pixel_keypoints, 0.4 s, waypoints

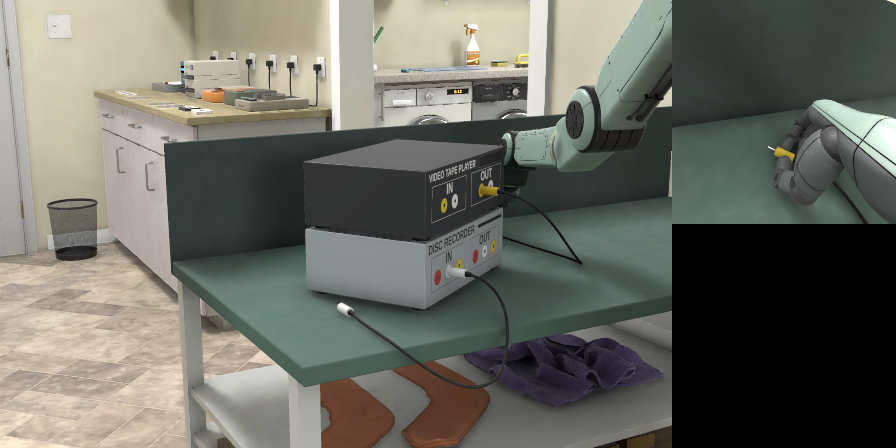R 268 25 1862, -40 87 29, 22 -22 95, 1, tips 22 41 127, 25 68 130, 8 53 79, -13 49 71. Base. Camera 440, -2 -98 -22

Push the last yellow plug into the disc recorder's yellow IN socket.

R672431477642509474643507471t502506498i501493496m500501497r500502497
